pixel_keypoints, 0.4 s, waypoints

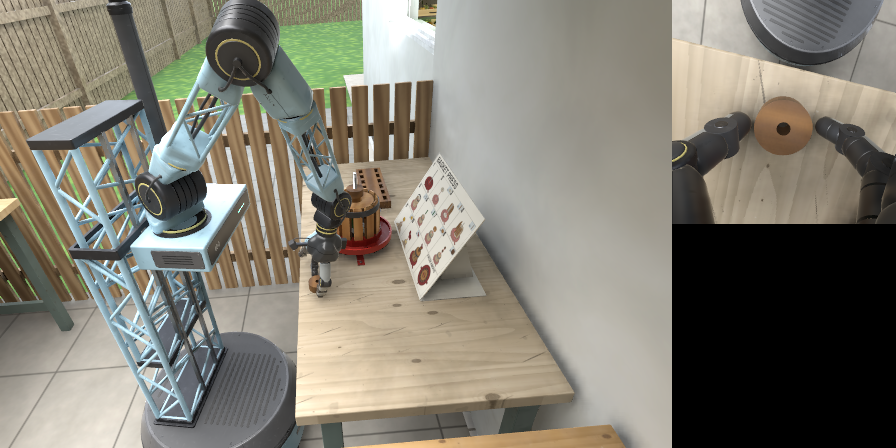R -55 170 1221, -15 84 52, -23 -54 81, 64, tips 0 -45 176, 30 121 160, 0 42 178, -30 125 156. Base. Camera 829, -6 -84 -54

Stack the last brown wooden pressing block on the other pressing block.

R486535500484593505478571495t500508500i500504497m500492500r500500500 B500500500
